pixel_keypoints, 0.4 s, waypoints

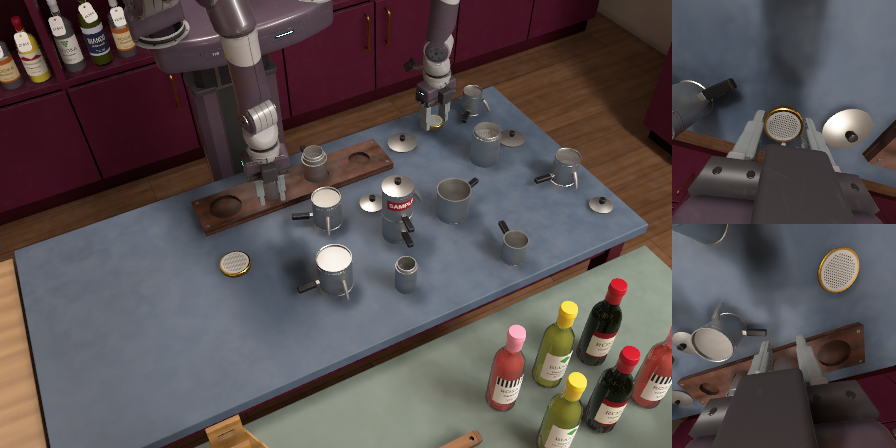R -144 -64 1497, 5 68 73, -96 23 -15, 35. L 260 -277 1782, 6 69 73, -81 46 -37, 53. Base. Camera 1972, -5 -69 -73

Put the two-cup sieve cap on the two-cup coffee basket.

R432444473451499475427509474 L587285481576350482594335481
